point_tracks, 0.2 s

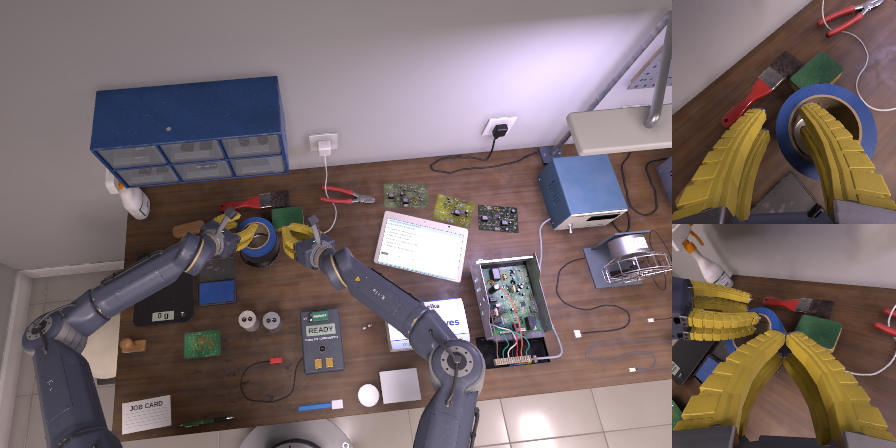R -132 22 1249, -62 -36 70, 78 -30 54, 0. L -262 3 1298, 35 -29 89, 85 51 -17, 38. Camera 1312, 0 -38 -93
0: (312.6, 248.4, 1.166)
1: (283.9, 232.0, 1.244)
2: (290.0, 229.8, 1.255)
10: (218.8, 237.3, 1.192)
11: (251.5, 229.1, 1.294)
12: (234.8, 218.7, 1.303)

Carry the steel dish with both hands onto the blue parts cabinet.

0: (312.7, 248.4, 1.166)
1: (283.9, 232.0, 1.244)
2: (290.1, 229.8, 1.255)
10: (218.7, 237.3, 1.191)
11: (253.6, 230.5, 1.292)
12: (232.6, 217.5, 1.304)
